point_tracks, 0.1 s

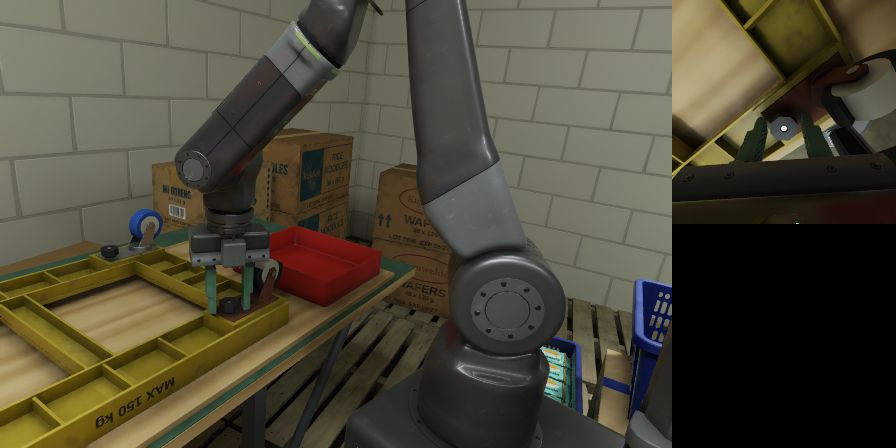R -165 121 682, -8 95 30, 92 -4 38, 40. Base. Camera 413, 8 -95 -30
0: (228.6, 227.7, 0.646)
1: (208.1, 303.5, 0.671)
2: (247.4, 299.2, 0.693)
base: (0.000, 0.000, 0.000)

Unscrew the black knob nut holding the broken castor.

0: (228.9, 228.3, 0.645)
1: (209.2, 299.6, 0.683)
2: (247.0, 304.0, 0.680)
